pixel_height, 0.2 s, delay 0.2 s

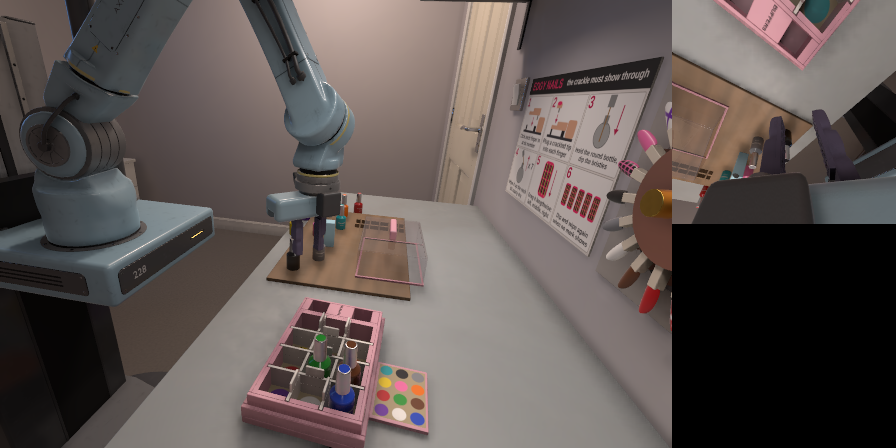R -21 222 487, 0 100 0, -82 0 -57, 27. Base. Camera 342, 2 36 93, 100 -6 0

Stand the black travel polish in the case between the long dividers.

R302222118499500501500 B500500500
